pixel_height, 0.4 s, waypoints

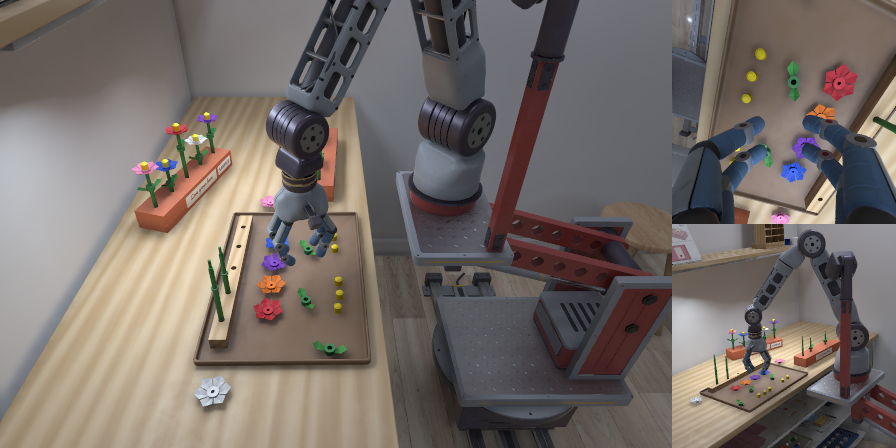R -59 567 667, 0 100 2, -92 1 -39, 42, tips 18 -29 146, 18 29 147, -18 29 147, -18 -29 147. Base. Camera 658, 1 60 80, 100 -1 0

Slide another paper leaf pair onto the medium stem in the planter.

R300278054497495499501t500501500i500501500m500500499r500500499 B500500500
